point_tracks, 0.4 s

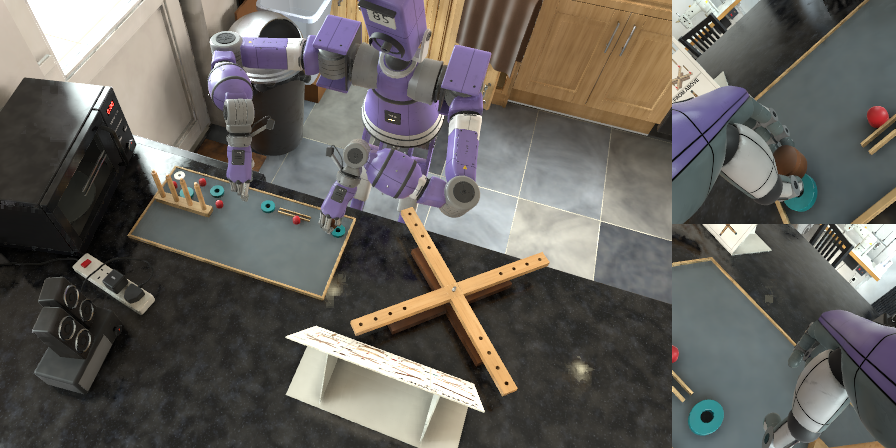R -246 -95 1542, -1 57 82, -5 82 -57, 34, tips 15 11 116, 16 77 109, 6 44 74, -10 40 66. L -11 -6 1559, -1 57 82, 49 -71 50, 27, tips 16 -26 124, 24 -69 125, 6 -67 125, -10 -43 55. Base. Camera 1345, 1 -57 -82
0: (241.4, 160.5, 1.443)
1: (248.3, 181.3, 1.557)
2: (245.6, 196.6, 1.526)
3: (0.015, 0.011, 0.116)
4: (0.016, 0.077, 0.109)
5: (0.006, 0.044, 0.074)
6: (-0.010, 0.040, 0.066)
10: (331.2, 194.9, 1.460)
11: (335.1, 214.9, 1.570)
12: (326.9, 226.7, 1.547)
13: (0.016, -0.026, 0.124)
14: (0.024, -0.069, 0.125)
15: (0.006, -0.067, 0.125)
16: (-0.010, -0.043, 0.055)
base: (0.000, 0.000, 0.000)

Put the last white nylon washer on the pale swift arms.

0: (228.1, 138.7, 1.496)
1: (234.6, 161.8, 1.607)
2: (234.3, 172.9, 1.583)
3: (0.015, 0.019, 0.108)
4: (0.017, 0.070, 0.106)
5: (0.006, 0.044, 0.073)
10: (355.8, 207.7, 1.401)
11: (357.0, 229.2, 1.509)
12: (351.3, 237.8, 1.493)
13: (0.016, -0.037, 0.122)
14: (0.023, -0.063, 0.124)
15: (0.006, -0.061, 0.123)
